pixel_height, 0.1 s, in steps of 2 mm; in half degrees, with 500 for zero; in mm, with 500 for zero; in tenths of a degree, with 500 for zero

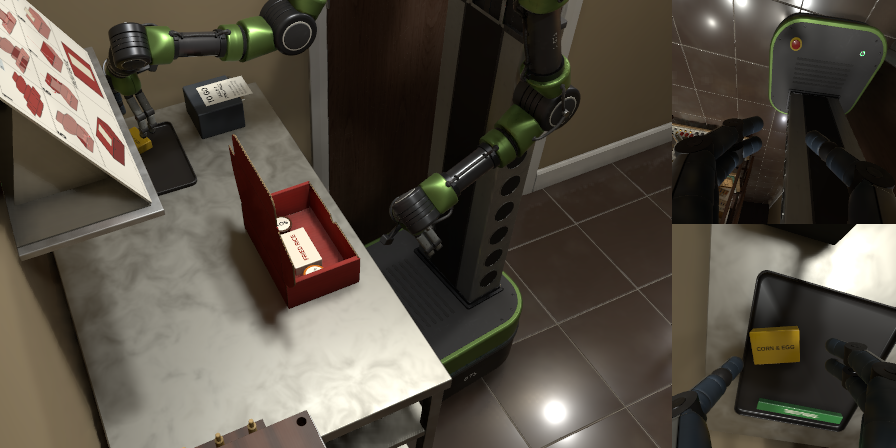R -456 1069 1304, 1 100 -1, 70 -1 -72, 83, tips 0 -51 145, 12 50 147, -12 50 147. L 197 1294 1141, 35 91 20, -56 3 83, 43, tips 0 31 146, 12 -29 146, -12 -30 147. Base. Camera 2013, 0 74 68, 100 0 0

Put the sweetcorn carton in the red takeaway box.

R128118471501503502501t500500500i500500500m500500500 L422239360500500500501t500499499i500499500m500500500 B500500500
